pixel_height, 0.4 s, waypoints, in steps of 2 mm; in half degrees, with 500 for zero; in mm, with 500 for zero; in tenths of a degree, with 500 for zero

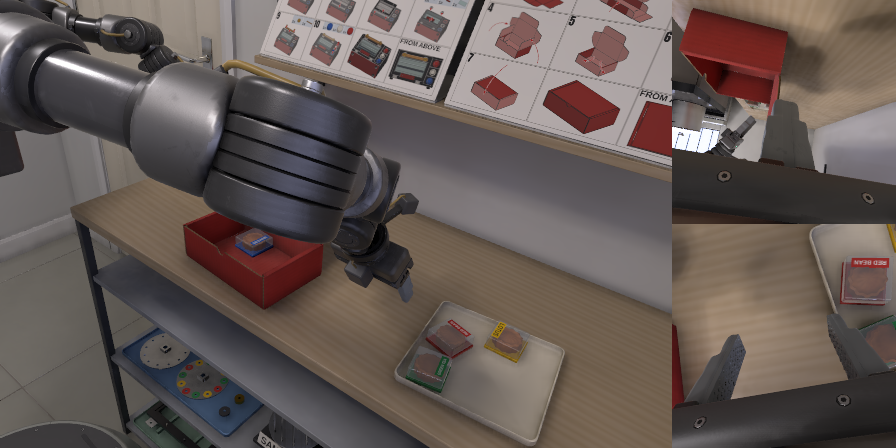R 113 507 659, 33 85 42, 79 0 -62, 75. L -246 458 1047, 58 64 -51, 66 0 75, 0. Base. Camera 1417, 4 52 85, 100 -7 0

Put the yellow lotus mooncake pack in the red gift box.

R471312443501497499500 L208145480500500500500 B500500500
